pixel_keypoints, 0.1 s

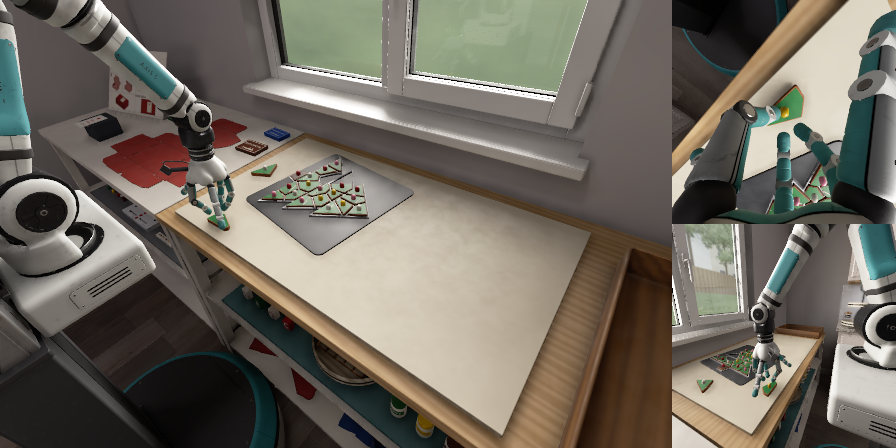R -330 -48 951, 1 81 59, 73 -41 54, 25, tips 0 -20 147, 112 -37 130, 12 17 147, -12 16 147, -109 -35 132. Base. Camera 613, -7 -77 -63

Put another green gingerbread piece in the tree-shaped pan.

R370422509375483512387475507t500505498i499500500m497497498r502497498l498499498 B500500500
